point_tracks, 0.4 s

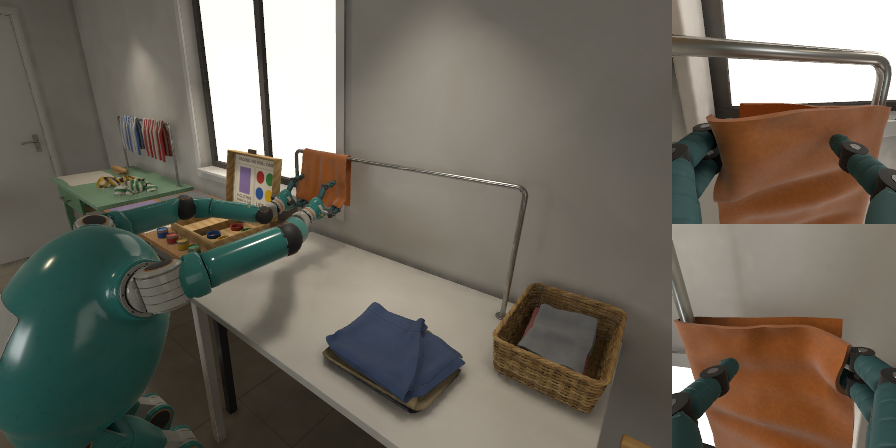R -3 -115 1450, 62 -52 59, 17 82 54, 85, tips 0 -52 146, 12 50 146, -12 50 147. L -136 -155 1562, 61 -52 60, -15 -82 -56, 85, tips 0 52 146, 12 -51 147, -12 -50 147. Base. Camera 695, 0 -93 -36
0: (314.4, 208.9, 1.380)
1: (331.9, 182.4, 1.422)
2: (336.4, 205.2, 1.478)
3: (0.000, -0.052, 0.146)
4: (0.012, 0.050, 0.146)
5: (-0.012, 0.050, 0.147)
10: (283.6, 200.2, 1.491)
11: (300.6, 175.7, 1.533)
12: (305.6, 197.2, 1.592)
13: (0.000, 0.052, 0.146)
14: (0.012, -0.051, 0.147)
15: (-0.012, -0.050, 0.147)
base: (0.000, 0.000, 0.000)

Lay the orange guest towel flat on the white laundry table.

0: (314.8, 209.8, 1.383)
1: (332.6, 185.4, 1.430)
2: (336.4, 204.1, 1.476)
3: (0.000, -0.035, 0.145)
4: (0.012, 0.038, 0.146)
5: (-0.012, 0.039, 0.147)
10: (283.8, 201.0, 1.493)
11: (301.3, 178.7, 1.541)
12: (305.3, 196.1, 1.588)
13: (0.000, 0.035, 0.145)
14: (0.012, -0.039, 0.147)
15: (-0.012, -0.038, 0.147)
